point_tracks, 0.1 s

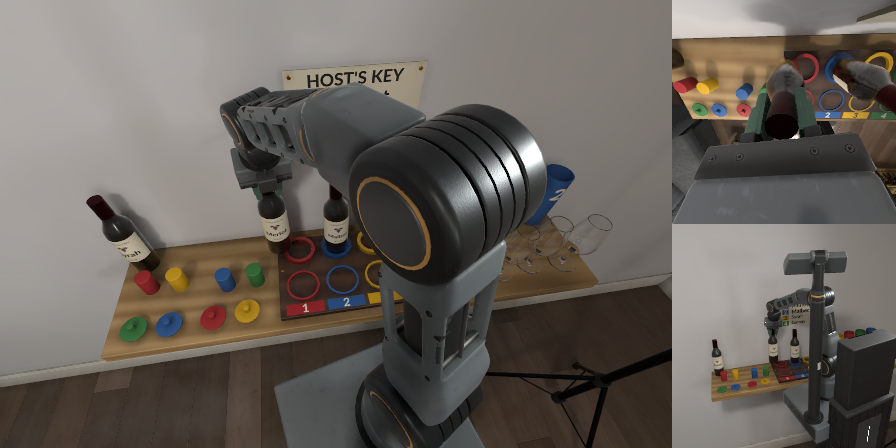R -138 -74 628, -9 43 90, 95 -23 20, 28. Base. Camera 686, 0 -64 -77
0: (258.2, 147.7, 0.520)
1: (254.2, 188.7, 0.623)
2: (278.1, 183.7, 0.633)
base: (0.000, 0.000, 0.000)

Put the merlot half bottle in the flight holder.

0: (279.0, 146.4, 0.521)
1: (278.7, 186.3, 0.627)
2: (288.7, 184.0, 0.631)
